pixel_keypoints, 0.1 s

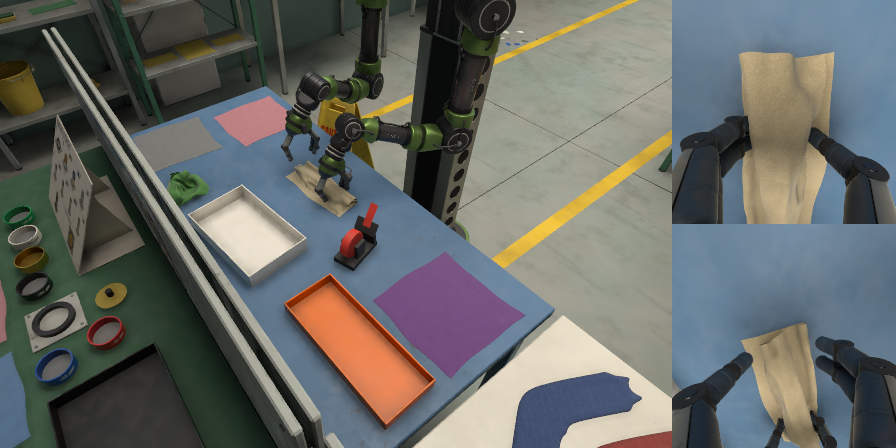R -119 -245 1452, 3 69 72, 85 -40 35, 68, tips 0 -43 146, 12 42 147, -12 42 147. L -9 -99 1381, 3 70 72, -80 45 -40, 48, tips 0 33 145, 12 -32 147, -12 -32 147. Base. Camera 944, -3 -69 -72

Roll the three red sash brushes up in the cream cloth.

R466358489456410488481395492t500500500i500500500m500500500 L495410500487461498505446501t500500500i500500500m500500500 B500500500
